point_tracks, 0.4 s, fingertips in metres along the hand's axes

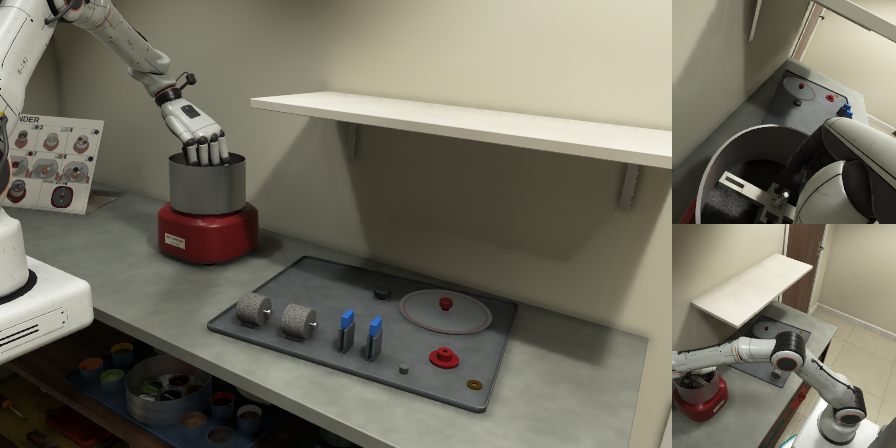R -326 -129 1403, 0 87 50, 84 27 -47, 38, tips 22 25 177, 22 107 178, 9 62 104, -14 58 93, -30 55 88. Base. Camera 1355, 5 -95 -32
0: (201.6, 127.4, 1.343)
1: (198.8, 169.8, 1.417)
2: (215.5, 175.1, 1.389)
3 thumb: (0.022, 0.025, 0.177)
4 index: (0.022, 0.107, 0.178)
5 middle: (0.009, 0.062, 0.104)
6 ring: (-0.014, 0.058, 0.093)
7 little: (-0.030, 0.055, 0.088)
base: (0.000, 0.000, 0.000)

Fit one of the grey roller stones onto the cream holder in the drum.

0: (196.3, 96.3, 1.293)
1: (194.1, 142.2, 1.365)
2: (210.1, 147.3, 1.335)
5 middle: (0.009, 0.062, 0.105)
7 little: (-0.030, 0.056, 0.086)
